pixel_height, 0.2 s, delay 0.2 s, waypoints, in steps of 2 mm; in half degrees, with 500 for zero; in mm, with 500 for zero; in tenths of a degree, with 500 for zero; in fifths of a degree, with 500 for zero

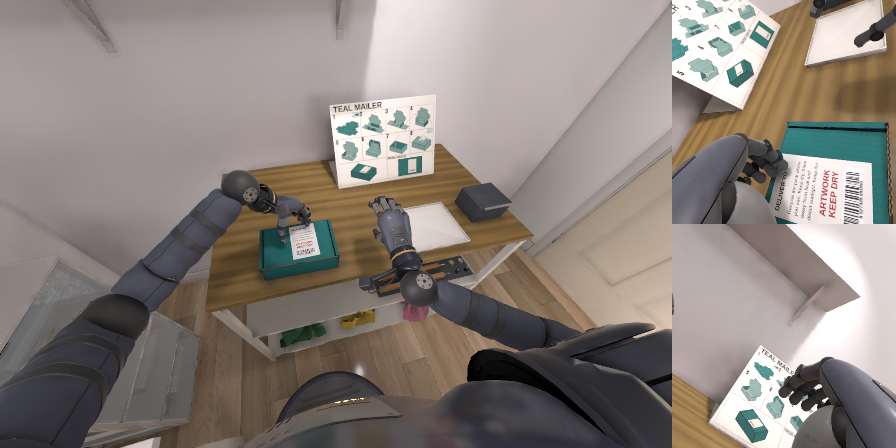R 105 458 404, -17 57 80, -12 -82 56, 60, tips 15 9 124, 21 84 126, 4 85 125, -13 85 122, -27 87 109. L -118 509 404, 2 99 -13, -61 -9 -79, 71, tips 15 -4 124, 21 -89 126, 4 -90 125, -13 -90 122, -27 -88 109. Base. Head -14 50. Camera 1423, 0 77 64, 100 0 0

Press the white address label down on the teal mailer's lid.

R373217483500500500501t500500500i500501500m500499500r500500500l500500500 L297231449501500500501t500500500i500500500m500499500r500500500l499496499 B500500500
